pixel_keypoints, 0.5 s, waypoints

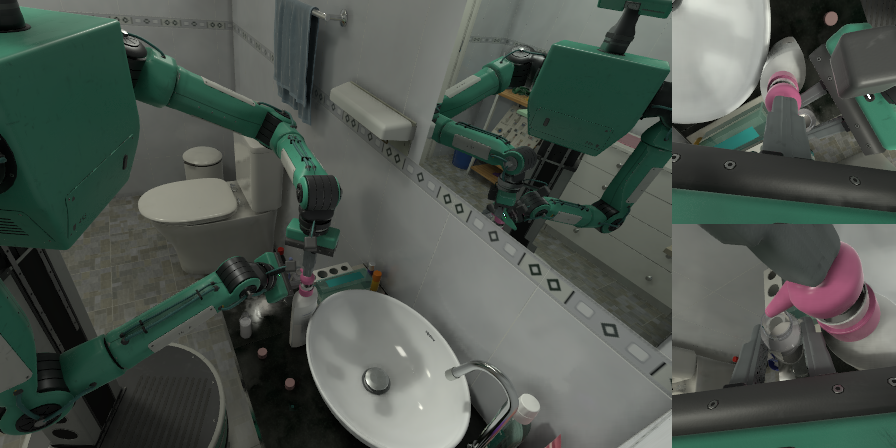R -98 136 927, 51 11 85, 37 87 -33, 30. L -65 109 841, -14 83 54, -96 -24 11, 0. Base. Camera 852, 13 -79 -60

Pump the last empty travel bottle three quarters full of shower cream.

R430578499458566498464588501 L477507503467568503476571503 B500500500
